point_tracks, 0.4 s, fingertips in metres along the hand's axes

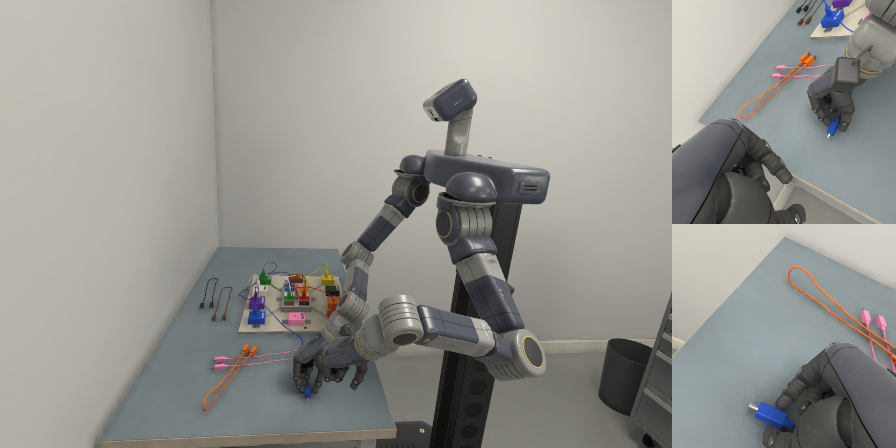R -73 428 939, -3 100 0, -100 -3 -8, 8, tips 15 30 124, 15 62 125, 7 44 74, -10 40 66, -22 39 60. L 21 328 756, 2 92 39, 87 18 -46, 11, tips 15 -29 124, 15 -66 126, 6 -44 74, -10 -40 66, -22 -39 60. Base. Camera 1485, 5 -96 -27
0: (308.4, 341.1, 0.939)
1: (312.6, 387.1, 0.940)
2: (301.7, 387.2, 0.938)
3 thumb: (0.015, 0.030, 0.124)
4 index: (0.015, 0.062, 0.125)
5 middle: (0.007, 0.044, 0.074)
6 ring: (-0.010, 0.040, 0.066)
7 little: (-0.022, 0.039, 0.060)
10: (344.6, 333.4, 0.709)
11: (351.5, 382.1, 0.749)
12: (338.5, 376.5, 0.763)
13 thumb: (0.015, -0.029, 0.124)
14 index: (0.015, -0.066, 0.126)
15 middle: (0.006, -0.044, 0.074)
16 ring: (-0.010, -0.040, 0.066)
17 little: (-0.022, -0.039, 0.060)
base: (0.000, 0.000, 0.000)

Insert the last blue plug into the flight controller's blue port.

0: (308.4, 341.7, 0.940)
1: (310.8, 387.7, 0.941)
2: (303.1, 387.7, 0.939)
3 thumb: (0.015, 0.037, 0.124)
4 index: (0.016, 0.057, 0.126)
5 middle: (0.006, 0.044, 0.074)
7 little: (-0.021, 0.039, 0.060)
10: (344.4, 333.5, 0.709)
11: (351.2, 382.3, 0.749)
12: (338.4, 376.7, 0.763)
14 index: (0.015, -0.066, 0.125)
15 middle: (0.006, -0.043, 0.073)
16 ring: (-0.010, -0.041, 0.066)
17 little: (-0.021, -0.039, 0.060)
